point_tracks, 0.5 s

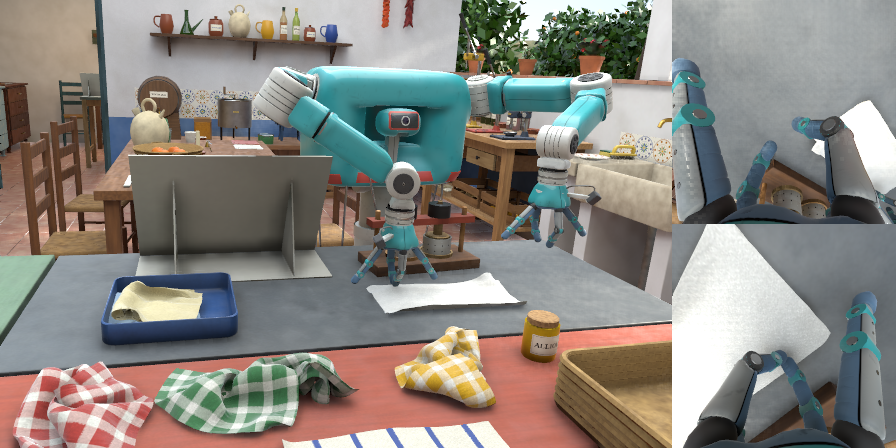R 124 118 1210, -4 96 27, -24 -27 93, 0, tips 0 -5 123, 88 0 116, 0 5 123, -88 0 115. L 458 34 1265, -4 96 26, 24 26 -93, 28, tips 0 21 123, 96 0 108, 0 -21 123, -96 0 108. Base. Camera 452, 4 -96 -26
0: (397.8, 224.3, 1.178)
1: (395.3, 280.8, 1.201)
2: (392.1, 277.4, 1.220)
3: (0.000, -0.005, 0.123)
4: (0.088, 0.000, 0.116)
5: (0.000, 0.005, 0.123)
6: (-0.088, 0.000, 0.115)
10: (550.3, 185.0, 1.233)
11: (549.3, 241.7, 1.242)
12: (536.7, 235.4, 1.287)
13: (0.000, 0.021, 0.123)
14: (0.096, 0.000, 0.108)
15: (0.000, -0.021, 0.123)
16: (-0.096, 0.000, 0.108)
base: (0.000, 0.000, 0.000)

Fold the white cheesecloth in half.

0: (397.5, 229.2, 1.181)
1: (395.0, 285.5, 1.204)
2: (391.8, 282.0, 1.223)
3: (0.000, -0.003, 0.121)
4: (0.091, 0.000, 0.114)
5: (0.000, 0.001, 0.120)
6: (-0.086, 0.000, 0.116)
10: (550.3, 185.1, 1.233)
11: (549.3, 241.8, 1.242)
12: (536.7, 235.5, 1.287)
13: (0.000, 0.021, 0.122)
14: (0.096, 0.000, 0.109)
16: (-0.096, 0.000, 0.109)
